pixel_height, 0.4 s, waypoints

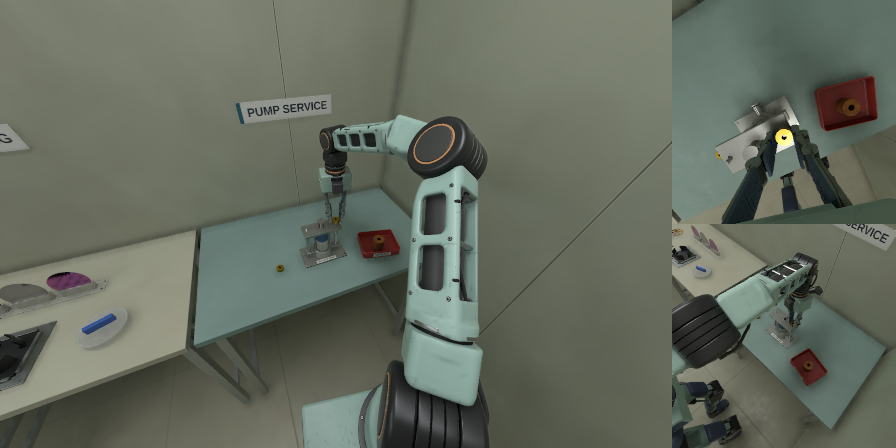R -2 515 626, 1 100 0, 99 -1 17, 26. Base. Camera 690, 0 66 75, 100 0 0

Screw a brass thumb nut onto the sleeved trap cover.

R335216173500500500474 B500500500
